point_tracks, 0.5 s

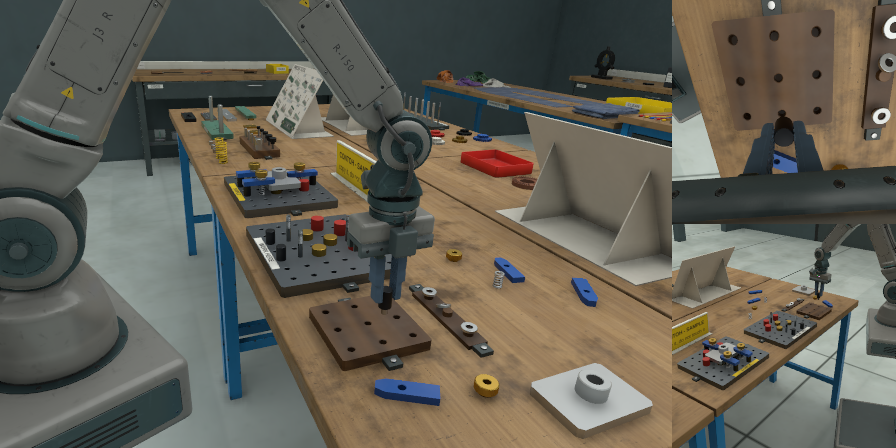R 73 98 703, -3 92 39, 93 -12 36, 19. Base. Camera 460, 3 -92 -39
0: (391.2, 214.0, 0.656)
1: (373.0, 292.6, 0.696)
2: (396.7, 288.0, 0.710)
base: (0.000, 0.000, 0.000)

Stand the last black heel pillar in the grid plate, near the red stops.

0: (381.7, 177.3, 0.772)
1: (371.4, 245.8, 0.816)
2: (381.9, 244.1, 0.823)
